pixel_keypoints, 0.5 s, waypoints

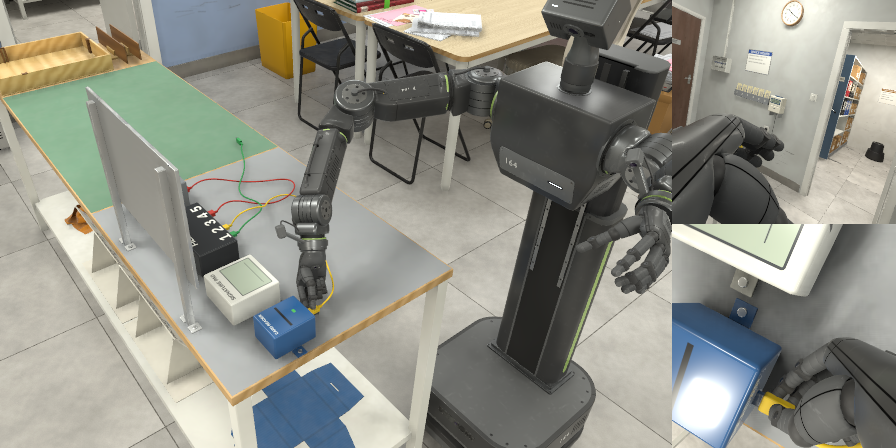R -48 170 1227, 24 81 -53, -28 58 76, 3, tips 14 41 101, 18 57 107, 2 55 107, -8 32 50, -18 32 45. L 360 49 800, -86 50 9, -8 -31 95, 81, tips 13 10 103, 18 -89 104, 3 -89 105, -11 -90 102, -24 -88 86. Base. Camera 912, 1 -80 -60

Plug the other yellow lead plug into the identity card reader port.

R463549498476619499474624495t500512494i500491498m501492497r500500500l500500500 L842487500 B500500500
